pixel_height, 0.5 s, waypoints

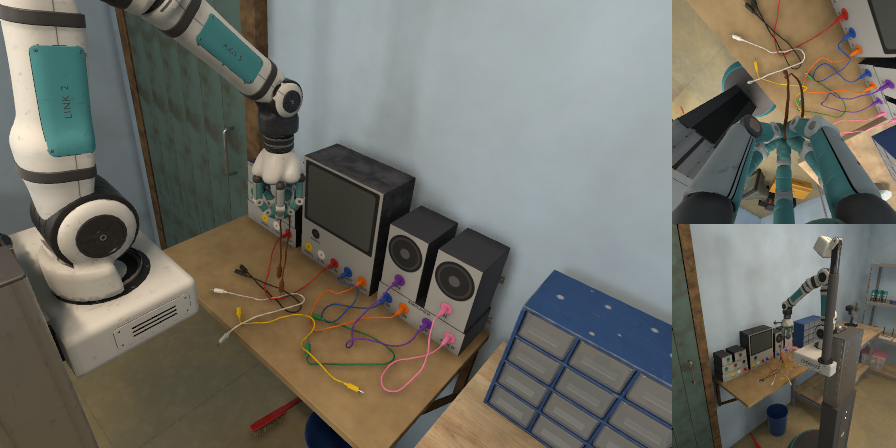R -89 503 796, 0 100 -1, 71 -1 -70, 3, tips 0 -10 144, 10 -4 143, 6 8 144, -5 7 143, -9 -4 143. Base. Camera 853, 4 55 83, 100 -7 0

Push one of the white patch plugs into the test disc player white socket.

R278211350500500500497t500507496i488505492m492490492r507491493l511505493 B500500500
